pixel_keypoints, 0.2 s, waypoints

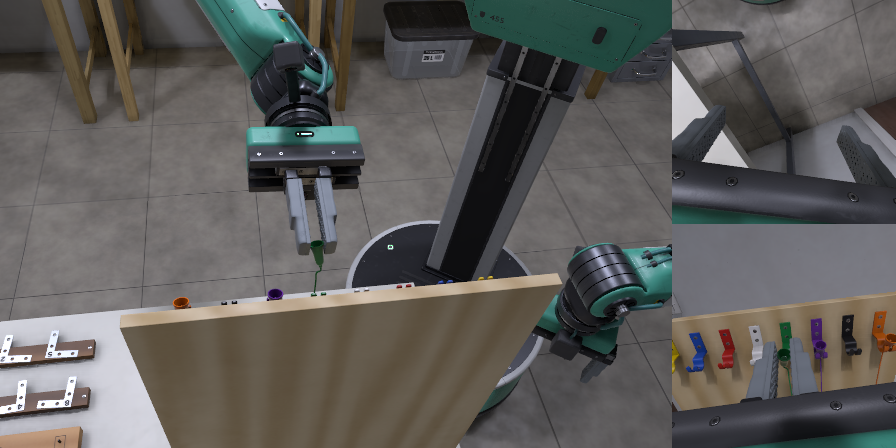R -18 13 535, 15 81 -57, -98 4 -19, 13. L 321 202 898, -7 63 77, 90 38 -23, 110. Base. Camera 923, 7 -63 -77

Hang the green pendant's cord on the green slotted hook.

R464375500494519499464520501 L739635500751724500668669500 B500500500
